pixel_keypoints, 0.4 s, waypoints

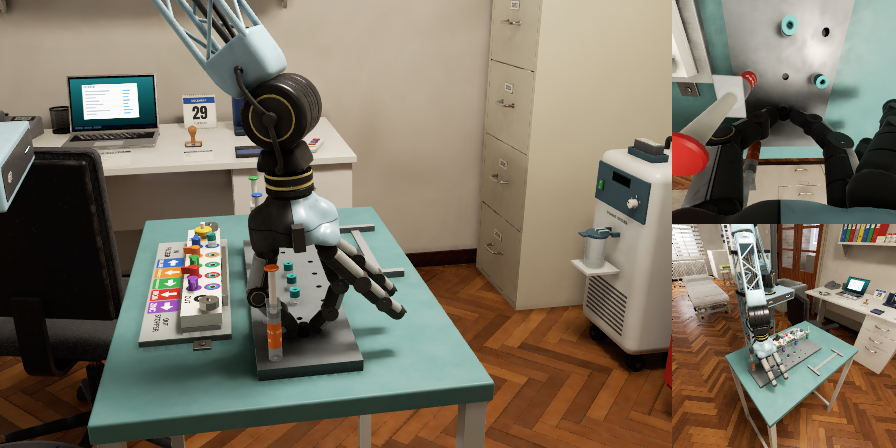R -44 126 904, 7 94 34, 98 -12 13, 13, tips 0 -19 176, 30 124 157, 0 17 178, -30 121 161. Camera 466, -1 -94 -34

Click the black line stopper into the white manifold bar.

R458502496459630497473628495t500504499i500491507m500493498r500495504
